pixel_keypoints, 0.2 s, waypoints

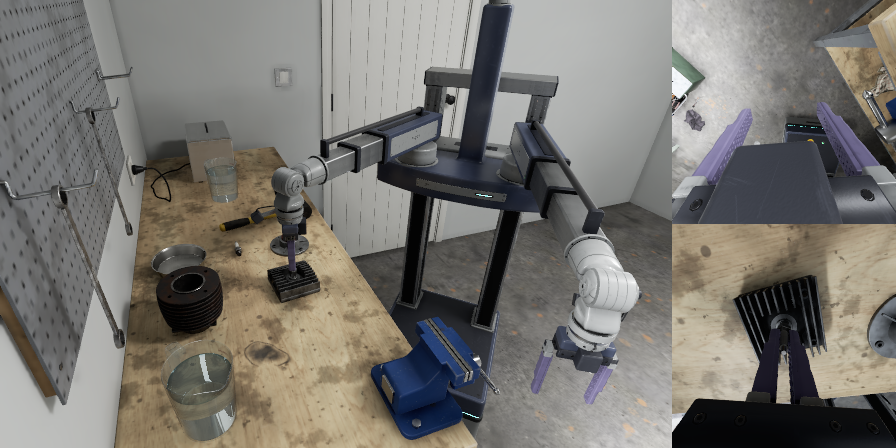R -118 107 1080, -1 87 50, -11 -50 86, 10. L 417 307 742, -1 86 50, -97 -13 20, 80. Camera 1569, 1 -87 -50

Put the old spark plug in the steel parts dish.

R454500500458561506454555495 L745678500
